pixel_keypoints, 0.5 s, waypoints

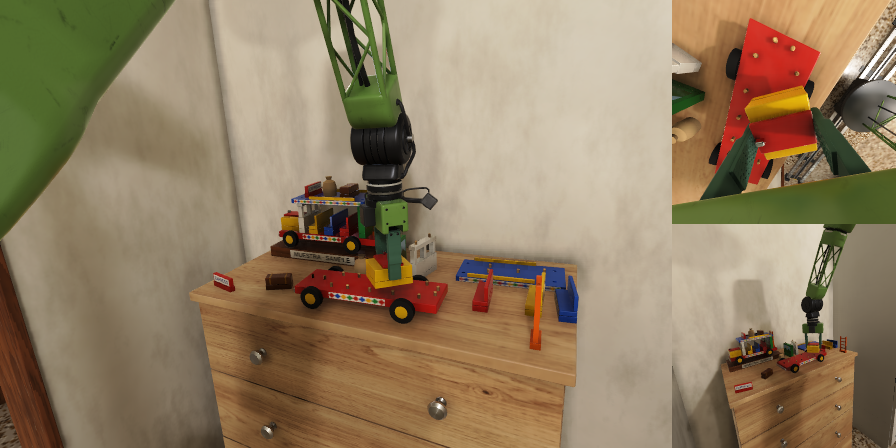R 99 86 778, 8 96 27, 19 25 -95, 63. Base. Camera 391, -8 -96 -27

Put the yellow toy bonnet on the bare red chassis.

R502469579495550553520559600 B500500500
